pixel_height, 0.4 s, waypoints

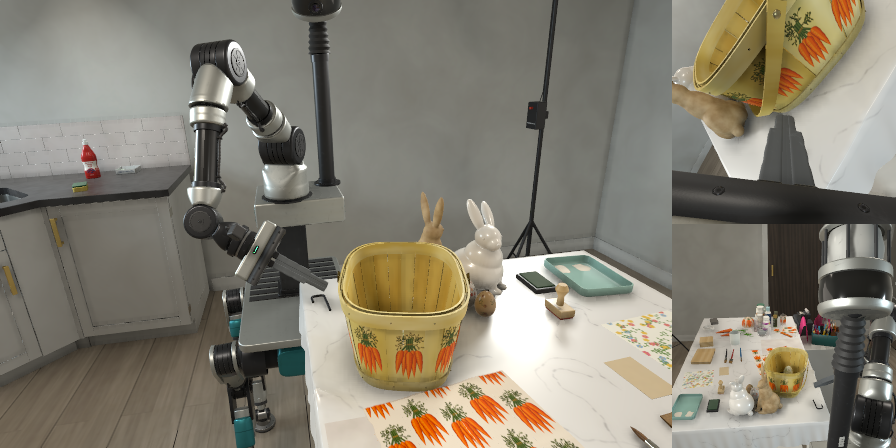R -52 410 781, 86 50 -12, -50 75 -44, 0. Camera 489, -2 34 94, 100 5 0

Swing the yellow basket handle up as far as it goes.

R327288068500500500500
